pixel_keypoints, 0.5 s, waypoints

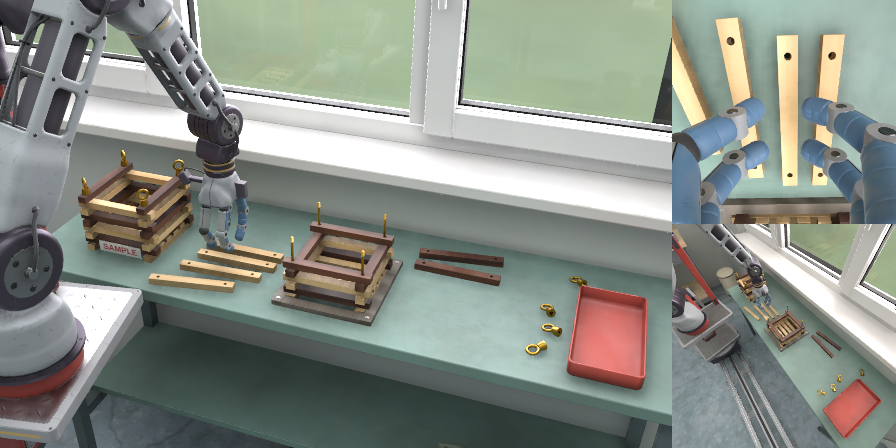R -219 28 1510, 0 85 52, 34 -49 80, 26, tips 19 -21 147, 18 21 147, -18 21 147, -18 -20 146. Base. Camera 1584, 0 -86 -52

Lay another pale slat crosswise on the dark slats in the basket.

R386452507387537509395523505t500501500i500500500m500500500r500500500 B500500500
